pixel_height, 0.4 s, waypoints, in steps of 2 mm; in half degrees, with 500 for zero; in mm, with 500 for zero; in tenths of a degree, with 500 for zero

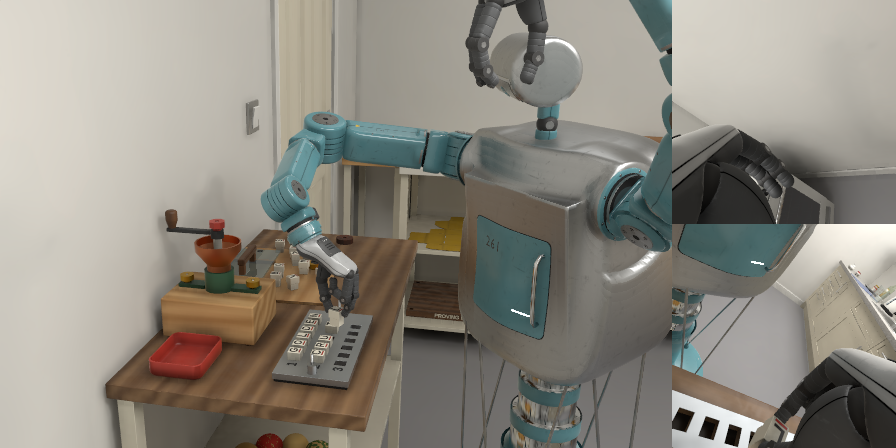R 6 521 1138, 0 100 0, 83 0 -56, 10, tips 15 30 124, 16 63 125, 6 45 63. L 194 65 778, 0 100 0, 88 0 47, 45, tips 15 -17 124, 21 -77 125, 4 -77 125. Base. Camera 1471, 0 30 95, 100 -1 0

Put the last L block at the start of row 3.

R339331463499464501490t501512497i502488497m500500500 L507072703500500500501t500500500i500500500m500500500 B500500500
